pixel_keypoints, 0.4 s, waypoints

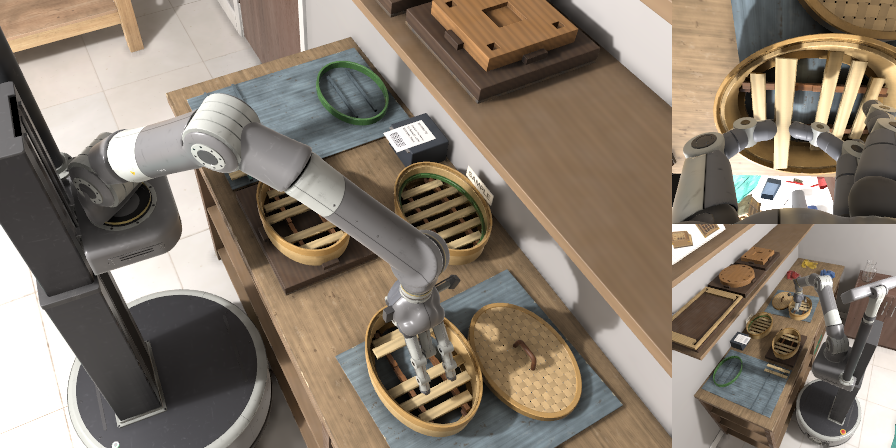R 151 234 1376, 2 63 78, 46 68 -57, 14, tips 0 -21 158, 30 107 169, 0 16 160, -30 108 169. Base. Camera 2134, 0 -61 -79

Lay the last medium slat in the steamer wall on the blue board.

R574634521568673517572684523t500502499i500500500m500497499r500500501
